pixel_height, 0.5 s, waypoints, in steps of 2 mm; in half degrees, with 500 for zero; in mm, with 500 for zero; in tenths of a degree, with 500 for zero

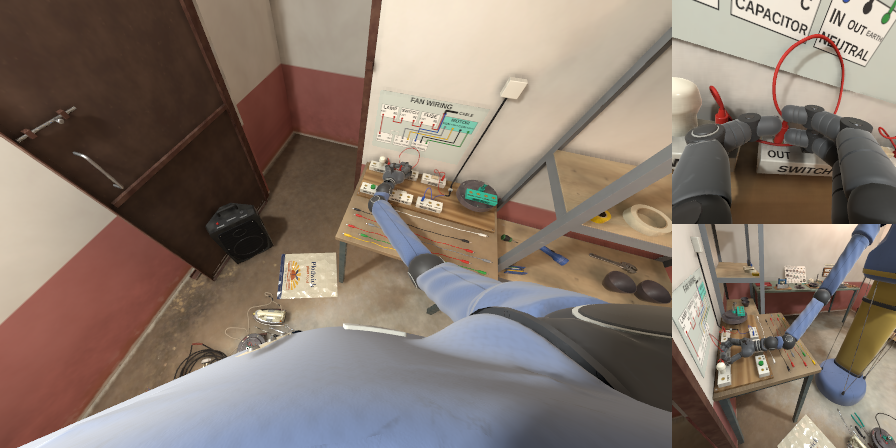R 363 881 943, 50 16 85, 86 -24 -45, 0, tips 0 -14 158, 15 6 160, -15 11 160. Base. Camera 1734, 0 85 53, 100 0 0

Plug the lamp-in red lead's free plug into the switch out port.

R401164427500500501522t500491502i500516500m500510501 B500500500
